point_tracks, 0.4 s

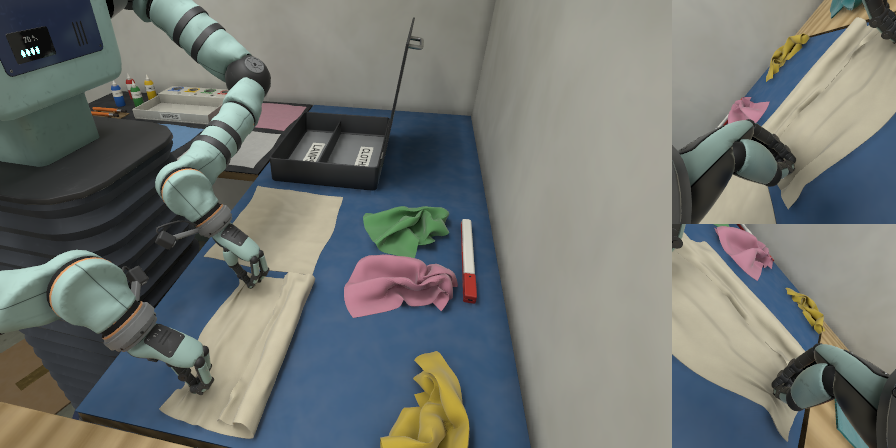R -203 224 561, -1 82 58, 97 14 -18, 0, tips 12 39 102, 18 44 104, 3 45 104. L -163 105 727, -1 81 58, -97 -15 20, 0, tips 12 -40 102, 18 -45 104, 4 -45 103. Base. Camera 527, 0 -81 -58
0: (173.1, 324.0, 0.491)
1: (186.2, 378.6, 0.563)
2: (198.9, 381.5, 0.559)
3: (0.012, 0.039, 0.102)
4: (0.018, 0.044, 0.104)
5: (0.003, 0.045, 0.104)
10: (238.0, 227.8, 0.657)
11: (242.1, 279.0, 0.729)
12: (252.0, 281.0, 0.725)
13: (0.012, -0.040, 0.102)
14: (0.018, -0.045, 0.104)
15: (0.004, -0.045, 0.103)
base: (0.000, 0.000, 0.000)

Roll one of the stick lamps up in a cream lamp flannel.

0: (185.3, 316.4, 0.478)
1: (190.6, 371.5, 0.550)
2: (203.9, 375.1, 0.547)
3: (0.013, 0.036, 0.105)
4: (0.018, 0.042, 0.105)
5: (0.003, 0.043, 0.106)
10: (248.8, 220.7, 0.643)
11: (246.8, 272.6, 0.716)
12: (257.1, 275.1, 0.713)
13: (0.013, -0.037, 0.105)
14: (0.018, -0.043, 0.105)
15: (0.004, -0.043, 0.105)
